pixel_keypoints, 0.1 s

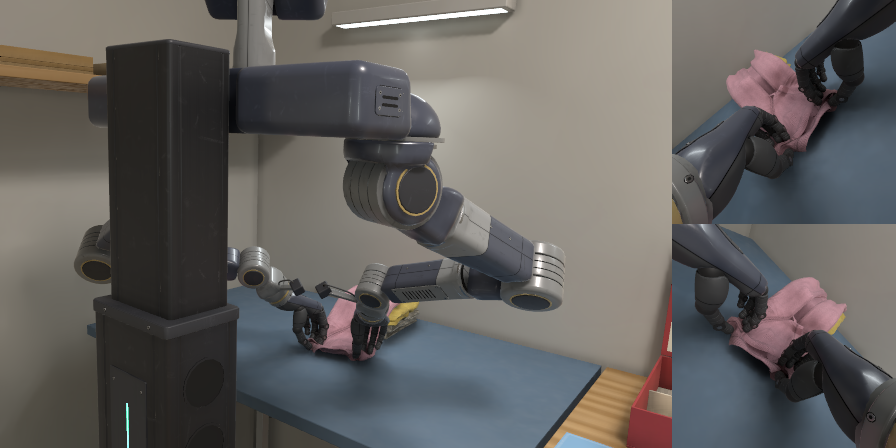R 46 281 1244, -14 95 28, 13 -27 96, 12, tips 17 39 120, 21 64 124, 4 69 124, -13 70 122, -28 72 109. L -55 271 1288, 12 98 17, -72 20 -67, 17, tips 17 -37 121, 21 -66 124, 4 -72 124, -12 -71 122, -28 -73 109. Base. Camera 484, 4 -99 -16

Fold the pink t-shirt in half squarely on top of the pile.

R528617502519698499520685504t499494503i500501501m500498500r500495500l500495500 L469602502468683500483673503t499506502i500499501m500501500r500504500l501504500 B500500500
